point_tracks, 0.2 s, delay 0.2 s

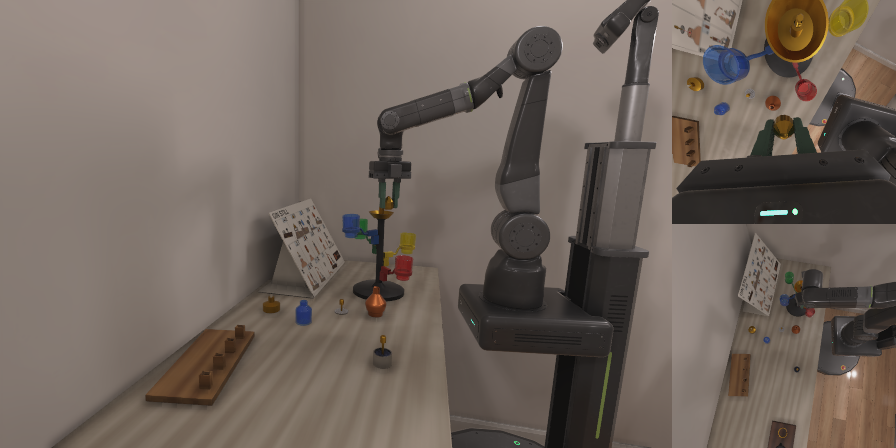R 151 -57 1104, -2 99 17, 97 -3 25, 27. Base. Camera 450, 2 -98 -18
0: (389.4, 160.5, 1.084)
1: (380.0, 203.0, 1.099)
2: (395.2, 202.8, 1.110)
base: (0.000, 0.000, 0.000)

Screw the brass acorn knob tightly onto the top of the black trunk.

0: (384.7, 153.6, 1.172)
1: (380.7, 193.2, 1.188)
2: (385.4, 192.9, 1.199)
